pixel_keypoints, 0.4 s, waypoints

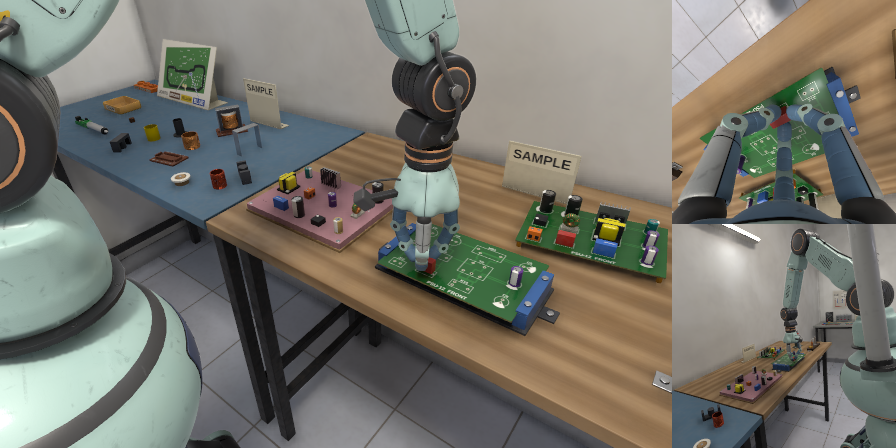R 126 46 661, 5 84 54, 19 -54 82, 10, tips 0 -13 148, 11 6 148, -12 8 147. Base. Camera 467, -6 -83 -55

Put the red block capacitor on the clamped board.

R589439502584552508585541495t500507497i493495496m506496497 B500500500
